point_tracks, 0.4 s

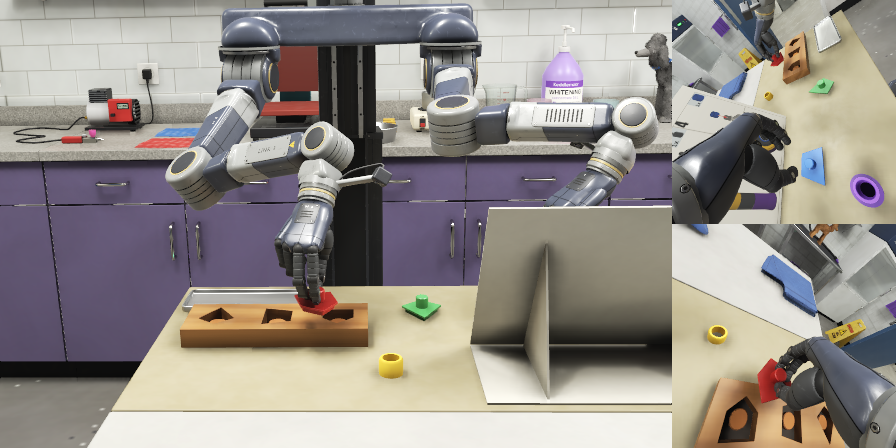R -33 105 1230, 3 97 26, -34 25 -90, 9, tips 14 36 123, 25 65 126, 6 56 123, -10 43 56, -22 41 51. L 376 47 1295, 2 96 27, 93 -12 36, 33, tips 15 -23 124, 24 -71 125, 6 -71 125, -10 -40 66, -21 -39 60. Base. Camera 1324, -2 -96 -27
0: (311.0, 215.6, 1.199)
1: (317.1, 286.8, 1.244)
2: (310.2, 293.0, 1.217)
3: (0.014, 0.036, 0.123)
4: (0.025, 0.065, 0.126)
5: (0.006, 0.056, 0.123)
6: (-0.010, 0.043, 0.056)
7: (-0.022, 0.041, 0.051)
10: (567.6, 179.9, 1.263)
11: (576.5, 249.2, 1.304)
12: (549.8, 253.4, 1.285)
13: (0.015, -0.023, 0.124)
14: (0.024, -0.071, 0.125)
15: (0.006, -0.071, 0.125)
16: (-0.010, -0.040, 0.066)
17: (-0.021, -0.039, 0.060)
base: (0.000, 0.000, 0.000)

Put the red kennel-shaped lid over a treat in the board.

0: (338.7, 214.1, 1.249)
1: (344.0, 283.7, 1.288)
2: (336.3, 287.1, 1.274)
3: (0.017, 0.050, 0.118)
4: (0.022, 0.053, 0.122)
5: (0.006, 0.054, 0.123)
7: (-0.021, 0.041, 0.051)
10: (567.7, 180.0, 1.263)
11: (576.7, 249.3, 1.304)
12: (549.9, 253.5, 1.285)
13: (0.015, -0.022, 0.124)
14: (0.024, -0.072, 0.125)
17: (-0.021, -0.039, 0.059)
